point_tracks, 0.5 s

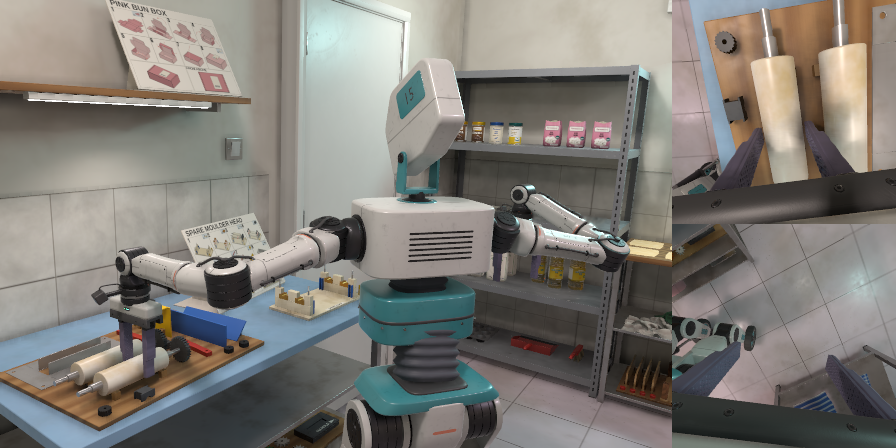R 565 163 1699, -3 98 19, 95 -3 32, 128. L -466 338 1275, -3 98 19, -85 -12 51, 62. Base. Camera 635, 3 -98 -19
0: (518.1, 237.4, 1.677)
1: (494.5, 276.2, 1.676)
2: (534.1, 273.2, 1.723)
10: (135.3, 318.2, 1.252)
11: (126.1, 362.0, 1.296)
12: (149.3, 370.9, 1.254)
base: (0.000, 0.000, 0.000)

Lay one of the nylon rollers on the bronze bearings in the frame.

0: (518.1, 237.4, 1.677)
1: (494.5, 276.2, 1.676)
2: (534.2, 273.2, 1.723)
10: (135.4, 317.9, 1.252)
11: (132.5, 364.2, 1.284)
12: (142.7, 368.2, 1.265)
